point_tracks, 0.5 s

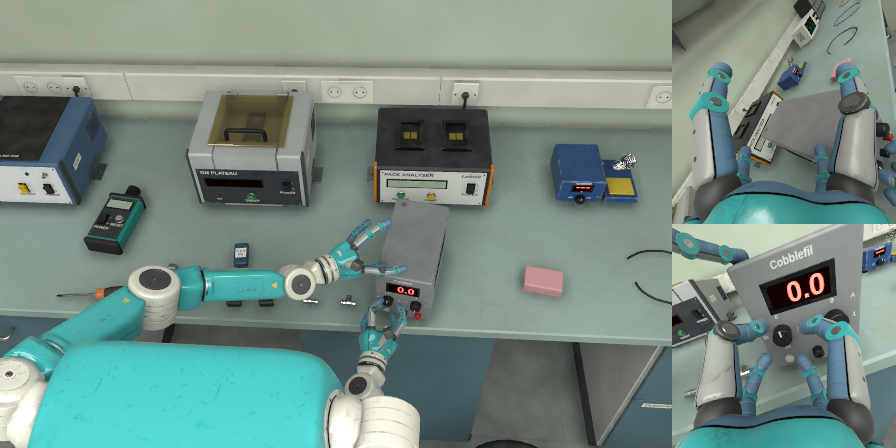R 115 196 1557, 26 -75 61, 48 64 59, 47, tips 0 -30 123, 30 0 123, 0 31 123, -30 0 123. L 104 47 1471, 88 -34 34, 48 66 -58, 126, tips 0 73 123, 73 0 123, 0 -73 123, -69 0 125. Camera 1396, -5 -64 -76
0: (373.6, 354.3, 1.484)
1: (378.8, 300.2, 1.537)
2: (391.7, 317.0, 1.577)
3: (0.000, -0.030, 0.123)
4: (0.030, 0.000, 0.123)
5: (0.000, 0.031, 0.123)
6: (-0.030, 0.000, 0.123)
10: (334.3, 264.7, 1.430)
11: (401.2, 268.3, 1.429)
12: (365.9, 222.6, 1.514)
13: (0.000, 0.073, 0.123)
14: (0.073, 0.000, 0.123)
15: (0.000, -0.073, 0.123)
16: (-0.069, 0.000, 0.125)

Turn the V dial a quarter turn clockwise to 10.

0: (374.5, 346.9, 1.497)
1: (382.7, 297.7, 1.560)
2: (389.5, 306.7, 1.581)
3: (0.000, -0.015, 0.122)
4: (0.013, 0.000, 0.121)
5: (0.000, 0.013, 0.121)
6: (-0.012, 0.000, 0.121)
10: (333.8, 266.8, 1.436)
11: (400.3, 271.3, 1.436)
12: (365.4, 225.6, 1.521)
16: (-0.107, 0.000, 0.097)
